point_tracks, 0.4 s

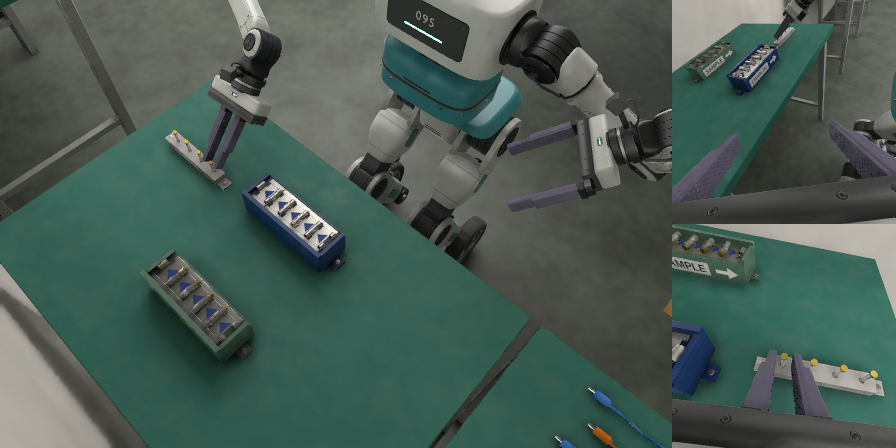R -264 -139 1125, -45 83 32, -77 -55 34, 22. L 334 -90 965, -78 22 58, 19 -81 56, 128. Base. Camera 1790, -1 -52 -86
0: (234.6, 108.7, 1.087)
1: (219.6, 163.6, 1.118)
2: (206.4, 153.9, 1.132)
10: (583.2, 155.2, 0.895)
11: (514.5, 145.5, 1.007)
12: (515.0, 205.9, 0.924)
base: (0.000, 0.000, 0.000)

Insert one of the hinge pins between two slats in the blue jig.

0: (234.6, 109.0, 1.087)
1: (216.1, 161.3, 1.123)
2: (209.7, 156.6, 1.129)
10: (583.2, 155.2, 0.895)
11: (514.4, 145.5, 1.007)
12: (515.0, 206.0, 0.924)
